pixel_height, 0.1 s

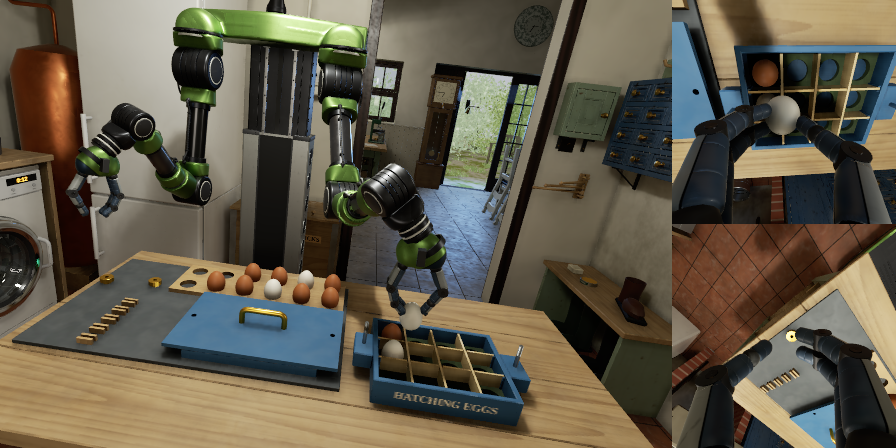R -554 321 867, -9 99 -11, 64 14 76, 25, tips 0 -22 145, 12 20 146, -12 20 146. L 194 361 633, 6 100 -1, 98 -6 -19, 26, tips 0 21 145, 12 -22 146, -12 -22 147. Base. Camera 501, 4 32 95, 99 -12 0

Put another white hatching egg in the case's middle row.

R094209180500500500501t500500500i500500500m500500500 L429322118499490499485t500491497i500506498m500509498 B500500500
